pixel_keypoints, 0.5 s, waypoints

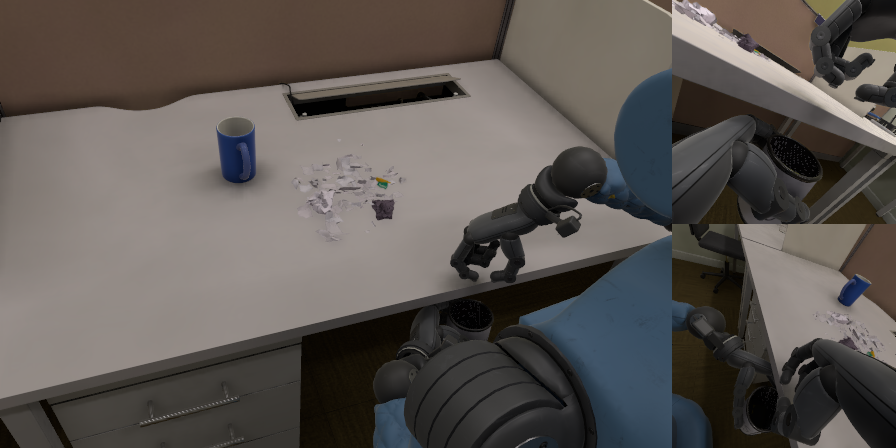R 235 88 909, 1 88 48, -93 -17 31, 6, tips 17 31 108, 25 63 109, 6 44 75, -13 40 67. L 230 176 990, 86 12 50, 32 65 -69, 69, tips 17 -1 124, 27 -89 126, 6 -84 125, -16 -84 121. Camera 1449, 5 -74 -67

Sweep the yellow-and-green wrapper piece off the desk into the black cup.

R653472503651575503635570503t500500500i499500500m500500500r500500499 L576647500641676505621626495t500489501i501501500m500510499r500501500
